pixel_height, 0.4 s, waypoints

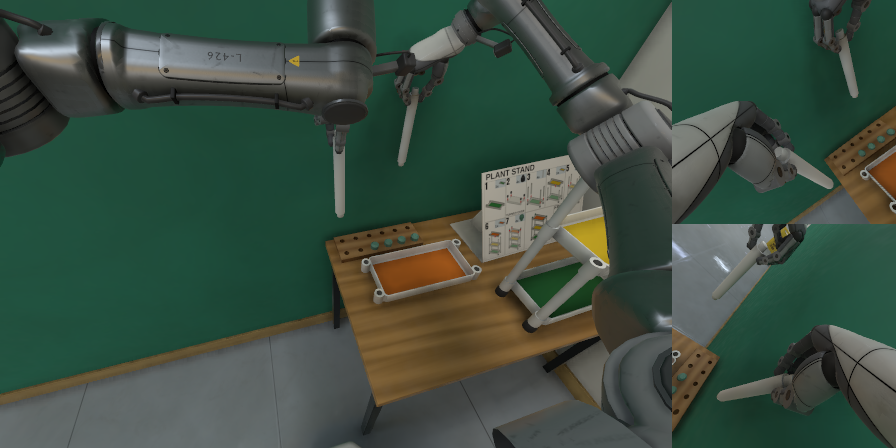R 187 270 693, -3 94 33, -100 0 -8, 14, tips 16 35 134, 26 67 135, 6 65 135, -11 47 60. L 3 275 493, 0 100 1, 17 1 -98, 13, tips 16 -35 134, 26 -66 135, 6 -63 135, -11 -46 60. Base. Head -15 45. Camera 774, 0 71 70, 100 0 0

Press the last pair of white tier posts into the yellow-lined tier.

R418084530500500500487t501527489i498486495m499487494r500500500 L333117560499500500487t501475491i498513495m499513493r500501501 B500500500
